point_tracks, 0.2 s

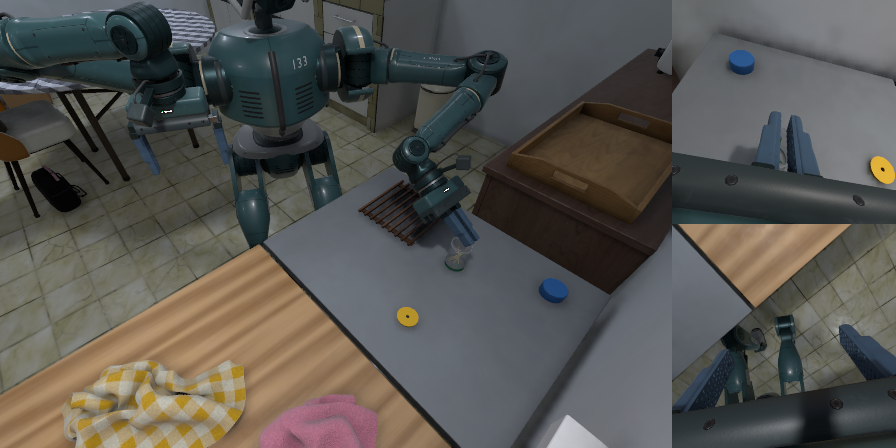R -261 -113 599, 1 70 71, -97 19 -17, 110. L 270 29 676, 56 83 -8, -76 46 -46, 7. Base. Camera 602, -1 -70 -71
0: (164.1, 95.2, 0.513)
1: (226.5, 154.7, 0.610)
2: (151.1, 166.1, 0.588)
10: (434.0, 188.8, 0.686)
11: (464.4, 240.6, 0.670)
12: (472.2, 234.0, 0.682)
base: (0.000, 0.000, 0.000)

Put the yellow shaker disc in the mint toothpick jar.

10: (435.5, 183.0, 0.675)
11: (466.2, 235.7, 0.659)
12: (474.4, 228.8, 0.672)
